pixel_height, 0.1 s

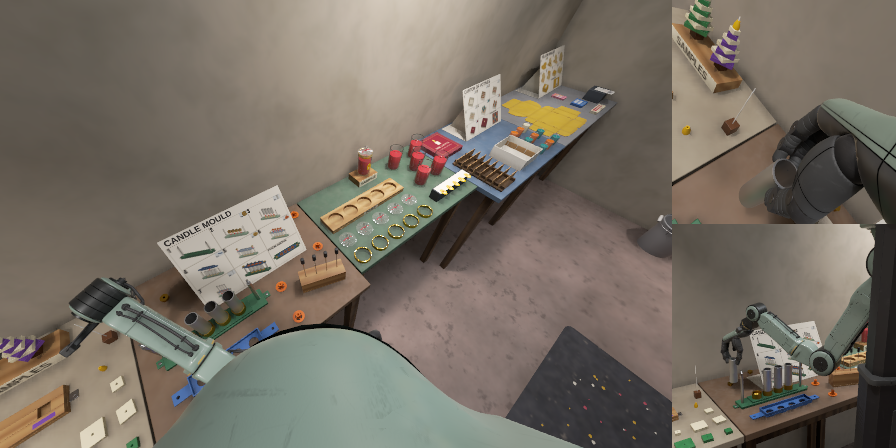R -583 693 229, -1 100 1, -87 -1 50, 30, tips 19 31 149, 31 80 150, 8 80 150, -13 51 68. Base. Camera 874, 0 78 63, 100 0 0

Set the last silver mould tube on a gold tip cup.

R145319180500500499485t502516496i499491498m500491497r500500500 B500500500
